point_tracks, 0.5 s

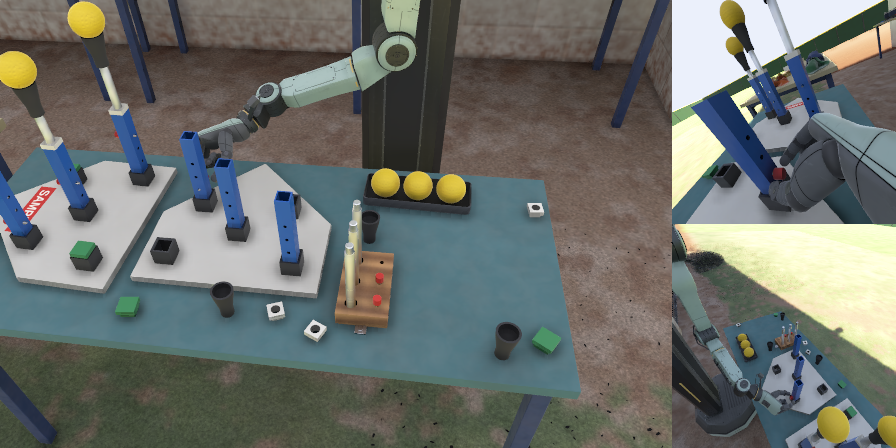R -326 -125 1413, -15 95 -25, -98 -12 16, 15, tips 20 32 149, 20 80 150, 8 53 86, -14 48 78. Base. Camera 991, -3 -71 -71
0: (215.1, 129.7, 1.444)
1: (211.7, 174.0, 1.411)
2: (198.5, 172.6, 1.416)
3: (0.020, 0.032, 0.149)
4: (0.020, 0.080, 0.150)
5: (0.008, 0.053, 0.086)
6: (-0.014, 0.048, 0.078)
base: (0.000, 0.000, 0.000)

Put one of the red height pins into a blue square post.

0: (216.2, 127.6, 1.450)
1: (212.9, 171.7, 1.417)
2: (199.7, 170.3, 1.423)
4: (0.020, 0.079, 0.150)
5: (0.007, 0.053, 0.089)
6: (-0.014, 0.048, 0.080)
